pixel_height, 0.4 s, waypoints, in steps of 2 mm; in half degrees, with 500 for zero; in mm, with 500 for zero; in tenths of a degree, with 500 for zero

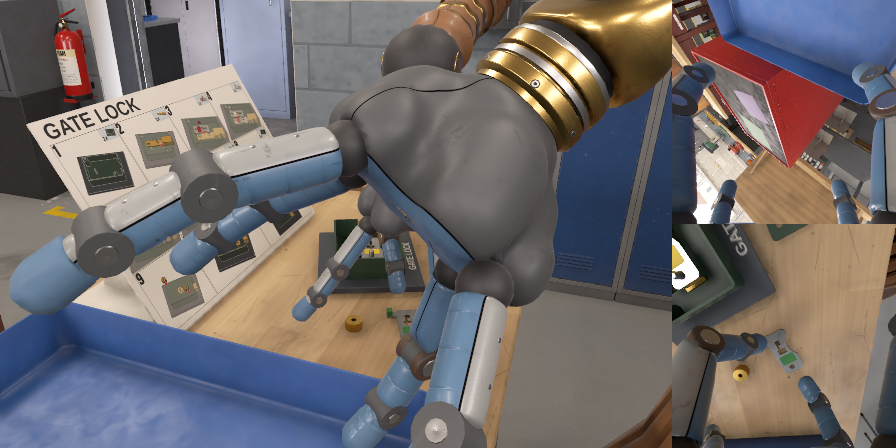R 86 382 599, 0 100 0, 31 0 -95, 61, tips 0 -40 179, 146 0 158, 0 40 179, -140 0 163. L -46 184 224, -72 64 -25, 53 75 40, 195, tips 0 110 179, 110 0 179, 0 -110 179, -110 0 179. Base. Camera 1274, -1 42 91, 100 2 0

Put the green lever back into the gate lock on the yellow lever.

R409314434500501500499t500501500i500500500m500500500r494500494 L251371545t500500500m500500500 B500500500
